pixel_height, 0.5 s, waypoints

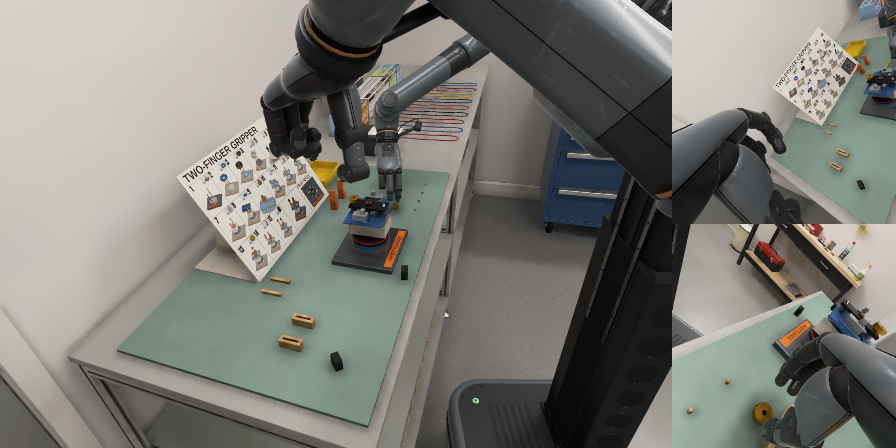R 110 595 1031, -1 100 -4, -10 -4 -99, 37, tips 17 20 124, 26 73 125, 6 73 125, -13 40 67. L -30 197 399, 0 100 1, 65 0 -76, 32, tips 17 -13 109, 27 -79 110, 6 -44 75, -13 -40 67. Base. Camera 660, -5 55 83, 100 9 0

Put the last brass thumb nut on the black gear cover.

R394203026500500500499t500500500i500500500m500500500r500500500 L323169463500500500501t500501500i500500500m500500500r500500500 B500500500
